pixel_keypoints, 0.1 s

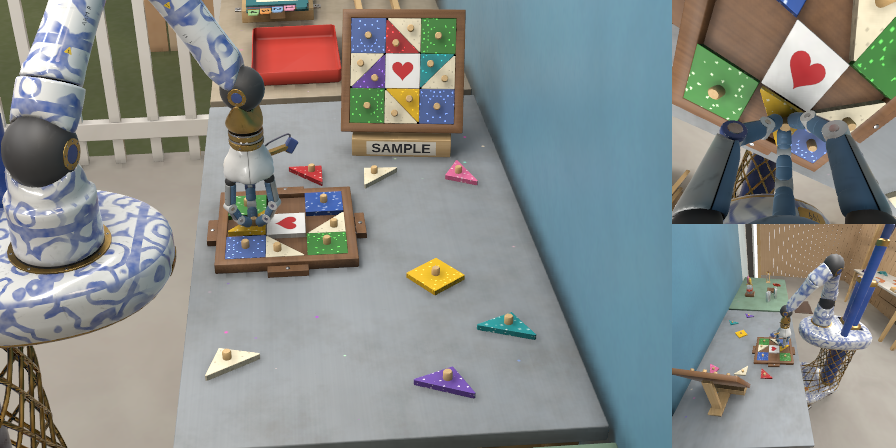R -147 -12 1809, 3 83 55, 12 54 -83, 7, tips 0 -10 146, 12 7 146, -10 6 146. Base. Camera 991, -2 -85 -53

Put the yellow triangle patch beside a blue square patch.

R413407502417489500418499504t500505497i493496496m507496496 B500500500
